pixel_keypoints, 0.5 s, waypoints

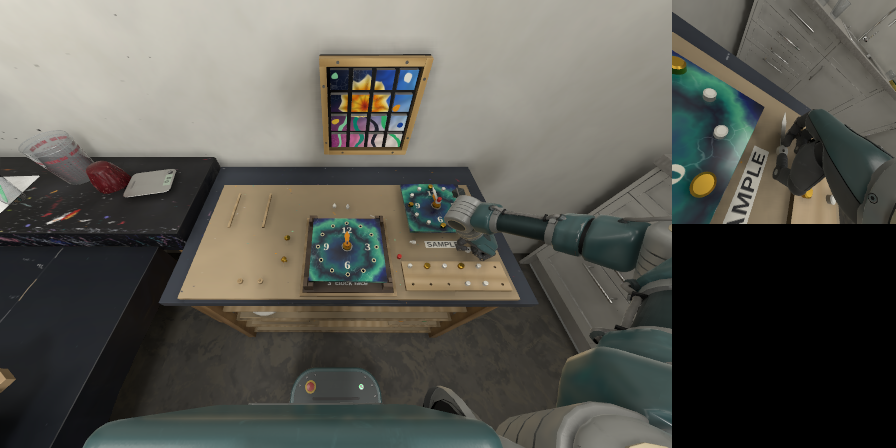R 421 87 716, -1 59 81, 99 9 -6, 4, tips 18 32 107, 18 59 108, 7 44 65, -10 42 58, -21 41 53. Base. Head 0 54. Camera 1454, 0 -59 -81

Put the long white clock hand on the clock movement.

R604496452587532455591529462t500503498i501495498m500500501r500500500l501500500 B500500500
